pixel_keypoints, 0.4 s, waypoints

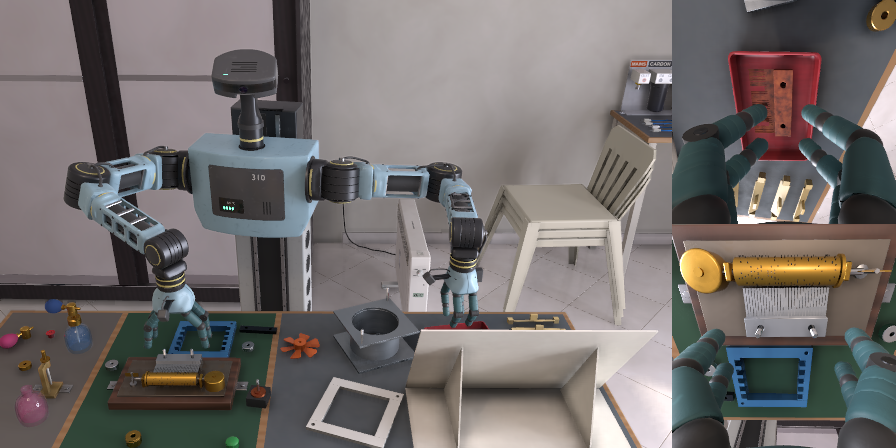R -342 247 1372, 1 90 45, -100 1 0, 107, tips 18 -61 131, 19 63 131, -19 59 132, -19 -59 131. L 286 216 1484, 0 89 45, -19 -44 88, 30, tips 19 23 131, 19 -23 131, -19 -23 131, -19 23 131. Base. Camera 1733, 0 -89 -45

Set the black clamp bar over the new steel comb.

R337593497370662497315663497t500500500i500498500m500501500r500499500 L626546486617603489625623484t500500500i500499500m500500500r500500500 B500500500
